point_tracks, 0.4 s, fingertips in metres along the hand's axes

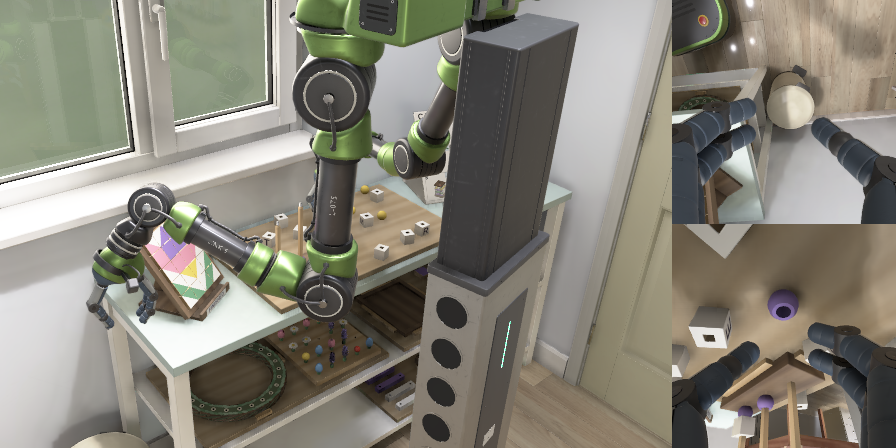R -25 -25 2042, -6 99 13, 99 7 -7, 38, tips 0 -28 145, 12 27 147, -12 27 146. L -395 175 1339, -4 87 49, -88 20 -42, 43, tips 0 31 145, 12 -30 146, -12 -30 146. Base. Camera 1075, 3 -87 -49
0: (329.0, 172.4, 2.027)
1: (316.4, 213.4, 2.044)
2: (336.3, 214.9, 2.040)
3 thumb: (0.000, -0.028, 0.145)
4 index: (0.012, 0.027, 0.147)
5 middle: (-0.012, 0.027, 0.146)
10: (117.3, 262.0, 1.280)
11: (107.5, 320.3, 1.325)
12: (141.3, 311.6, 1.352)
13 thumb: (0.000, 0.031, 0.145)
14 index: (0.012, -0.030, 0.146)
15 middle: (-0.012, -0.030, 0.146)
base: (0.000, 0.000, 0.000)

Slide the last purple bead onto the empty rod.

0: (329.3, 172.9, 2.029)
1: (316.5, 213.9, 2.047)
2: (336.5, 215.5, 2.042)
4 index: (0.012, 0.027, 0.146)
5 middle: (-0.012, 0.026, 0.146)
10: (117.0, 262.3, 1.280)
11: (107.2, 320.5, 1.325)
12: (141.3, 311.8, 1.352)
13 thumb: (0.000, 0.031, 0.146)
14 index: (0.012, -0.029, 0.147)
15 middle: (-0.012, -0.029, 0.147)
